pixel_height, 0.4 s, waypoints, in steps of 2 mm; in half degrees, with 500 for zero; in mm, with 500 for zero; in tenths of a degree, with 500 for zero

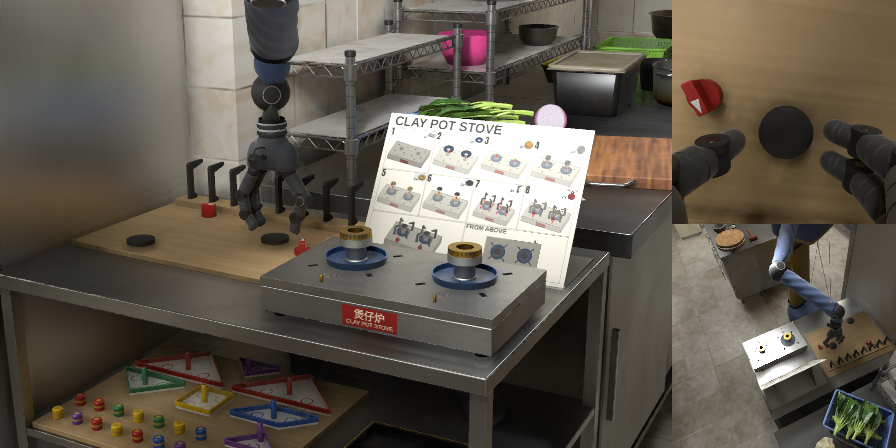R -134 609 2019, 0 100 0, -87 0 49, 68, tips 0 -46 177, 15 44 178, -15 45 178. Base. Camera 1450, -1 29 96, 100 2 0

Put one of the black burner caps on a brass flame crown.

R275230409500500500487t500508500i500493500m500493500 B500500500
